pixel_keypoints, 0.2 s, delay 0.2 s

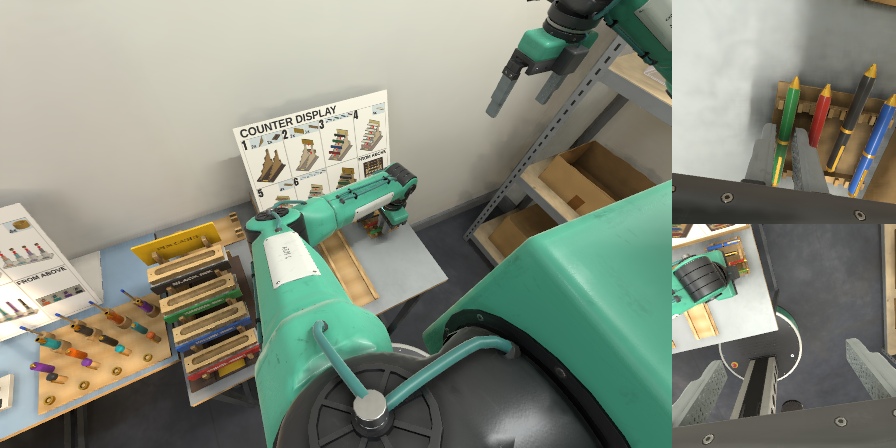R 337 -224 558, -5 55 83, 92 -30 25, 110. L 145 8 931, -5 55 83, -44 -76 48, 16. Base. Camera 1580, 5 -55 -83

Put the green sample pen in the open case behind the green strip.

R725213500653328500707307500 L554464489544495488548505493 B500500500
